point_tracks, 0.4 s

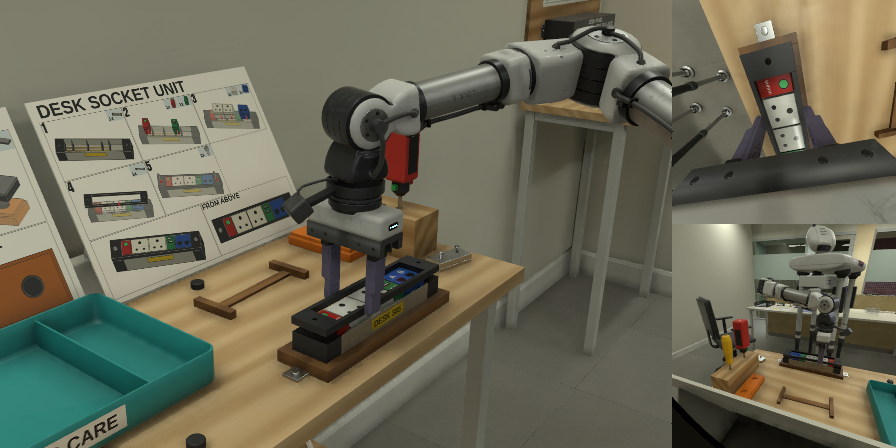R 20 89 950, -2 94 35, -78 -24 58, 52. Base. Camera 1281, 1 -94 -35
0: (353.8, 203.5, 0.908)
1: (374.5, 303.5, 0.929)
2: (328.2, 286.5, 0.971)
base: (0.000, 0.000, 0.000)

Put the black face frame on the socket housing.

0: (354.3, 212.2, 0.912)
1: (379.1, 313.6, 0.929)
2: (324.0, 293.0, 0.979)
